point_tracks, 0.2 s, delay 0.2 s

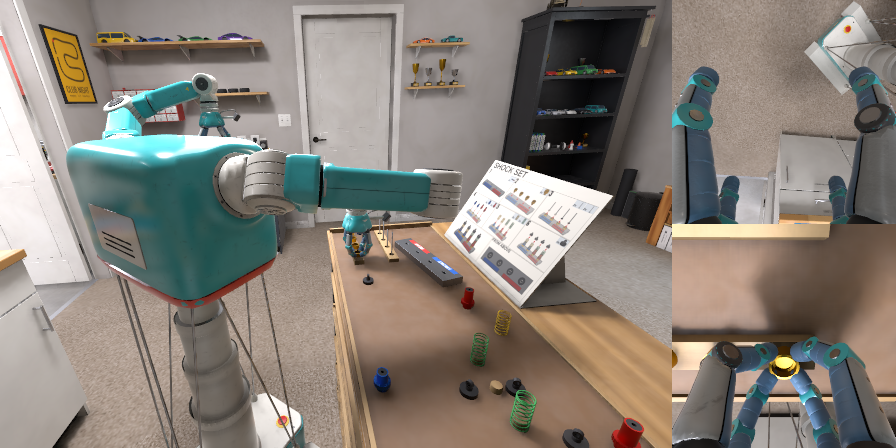R 65 84 934, 4 93 37, -64 31 -71, 19, tips 0 -17 122, 17 0 122, 0 16 122, -16 0 122. L -438 -276 1127, 3 93 36, 83 18 -52, 126, tips 0 73 123, 73 0 123, 0 -73 123, -73 0 123. Base. Camera 1327, -4 -93 -37
0: (355.9, 213.5, 0.890)
1: (360.3, 248.2, 0.948)
2: (352.6, 253.1, 0.920)
3: (0.000, -0.017, 0.122)
4: (0.017, 0.000, 0.122)
5: (0.000, 0.016, 0.122)
6: (-0.016, 0.000, 0.122)
10: (209.4, 112.7, 1.083)
11: (228.2, 148.5, 1.089)
12: (203.1, 146.6, 1.165)
13: (0.000, 0.073, 0.123)
14: (0.073, 0.000, 0.123)
15: (0.000, -0.073, 0.123)
16: (-0.073, 0.000, 0.123)
base: (0.000, 0.000, 0.000)

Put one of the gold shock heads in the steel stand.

0: (364.3, 200.5, 0.863)
1: (366.8, 238.0, 0.916)
2: (362.2, 240.9, 0.898)
3: (0.000, -0.008, 0.118)
4: (0.003, 0.000, 0.116)
5: (0.000, 0.003, 0.116)
6: (-0.003, 0.000, 0.116)
